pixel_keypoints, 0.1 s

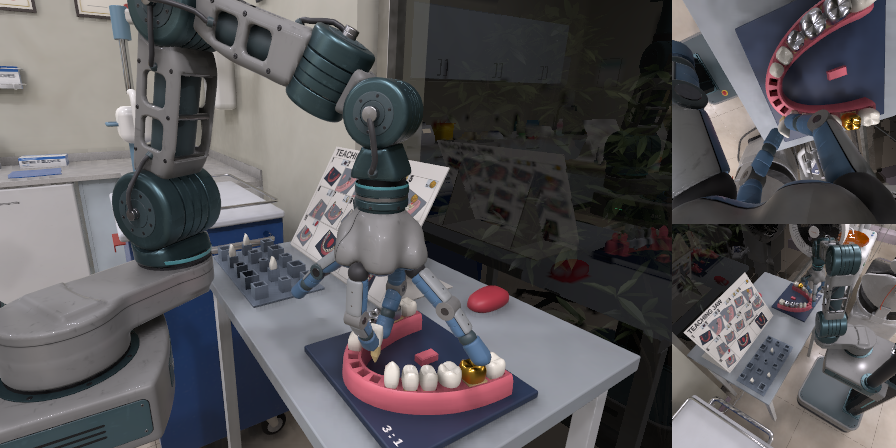R 51 132 498, 0 95 30, 81 17 -56, 160, tips 0 -126 136, 14 0 159, 0 125 137, -14 0 159. Base. Camera 383, 0 -96 -30

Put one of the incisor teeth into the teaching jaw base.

R543551516484648514608723516i488500494m500500499r512500494 B500500500
